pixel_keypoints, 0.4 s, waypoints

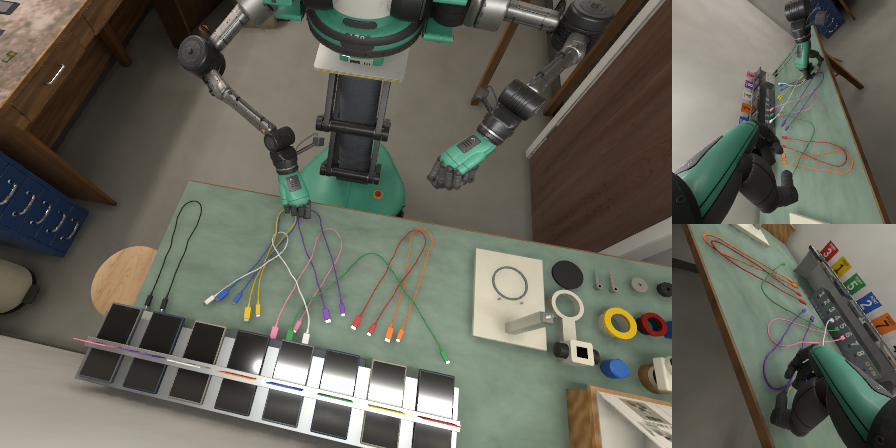R -102 -43 1001, -6 48 88, 39 82 -42, 12, tips 17 28 106, 17 67 108, 6 44 75, -10 40 66, -21 39 60. L 263 -83 782, 9 72 69, 97 -21 10, 14, tips 17 -26 106, 17 -67 108, 7 -44 74, -10 -40 66, -22 -39 60. Base. Camera 909, 0 -42 -91

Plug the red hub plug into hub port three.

R464448524463473523467490519t500499500i500500500m500500499r500500500l500500500 L621375500t500501500i500500500m499501499r500500500l500500499 B500500500
